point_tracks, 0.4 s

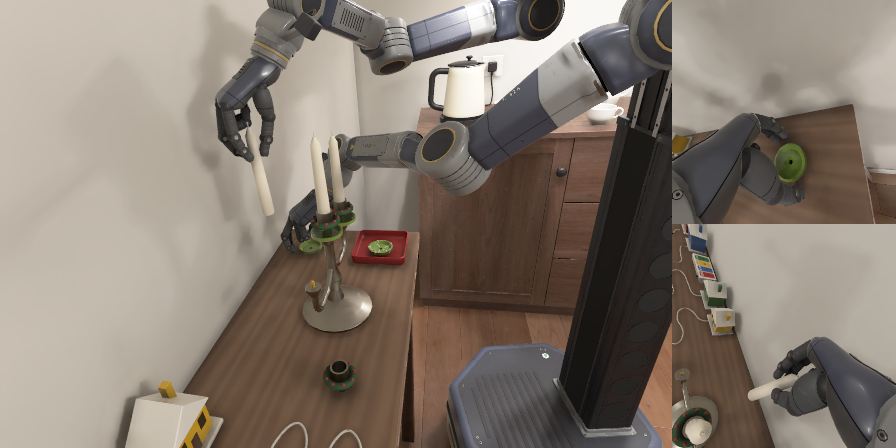R -132 -118 634, 11 87 48, -89 30 -35, 11, tips 15 32 125, 24 58 125, 6 58 126, -10 41 61, -21 40 55. L -64 43 958, 11 87 48, 95 -23 20, 72, tips 14 -4 124, 24 -90 126, 6 -91 126, -10 -40 66, -21 -39 59. Base. Camera 1288, -11 -87 -48
0: (236.0, 70.5, 0.577)
1: (261.9, 147.3, 0.639)
2: (243.5, 151.7, 0.629)
3: (0.015, 0.032, 0.125)
4: (0.024, 0.058, 0.125)
5: (0.006, 0.058, 0.126)
6: (-0.010, 0.041, 0.061)
7: (-0.021, 0.040, 0.055)
10: (301.2, 196.0, 0.901)
11: (326.9, 236.2, 0.967)
12: (290.4, 245.4, 0.949)
13: (0.014, -0.004, 0.124)
14: (0.024, -0.090, 0.126)
15: (0.006, -0.091, 0.126)
16: (-0.010, -0.040, 0.066)
17: (-0.021, -0.039, 0.059)
base: (0.000, 0.000, 0.000)

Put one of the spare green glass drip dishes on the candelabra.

0: (236.0, 70.5, 0.576)
1: (258.7, 148.0, 0.637)
2: (246.8, 150.9, 0.630)
3: (0.015, 0.036, 0.124)
4: (0.023, 0.056, 0.125)
5: (0.006, 0.056, 0.125)
10: (301.5, 198.1, 0.903)
11: (325.1, 238.5, 0.968)
12: (292.9, 246.6, 0.952)
13: (0.015, -0.012, 0.124)
14: (0.024, -0.082, 0.126)
15: (0.006, -0.083, 0.126)
16: (-0.010, -0.040, 0.065)
